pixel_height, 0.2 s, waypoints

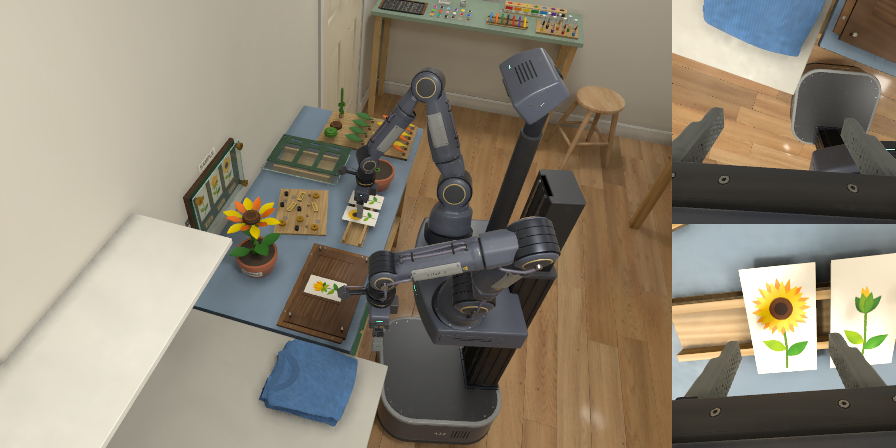R 127 1264 1306, 0 100 0, 29 0 96, 82. L 125 1081 686, 0 100 0, 4 0 100, 110. Base. Camera 1335, 2 72 69, 100 -2 0

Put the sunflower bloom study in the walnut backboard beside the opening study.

R362209054 L375325254500500500500 B500500500
